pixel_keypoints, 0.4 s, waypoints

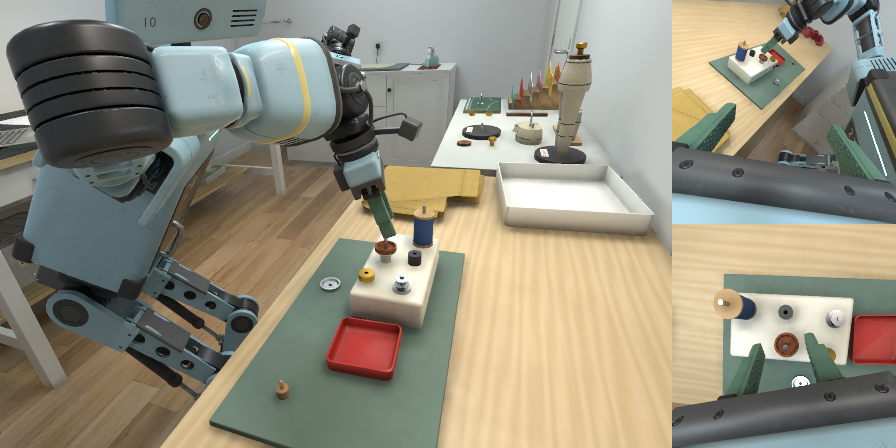R 81 -5 628, 39 83 40, -7 46 -88, 49. L 0 -314 924, -3 80 -60, -97 -17 -17, 110. Camera 420, -6 -89 -45

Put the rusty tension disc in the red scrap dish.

R523428529548509525550540528 L500258500
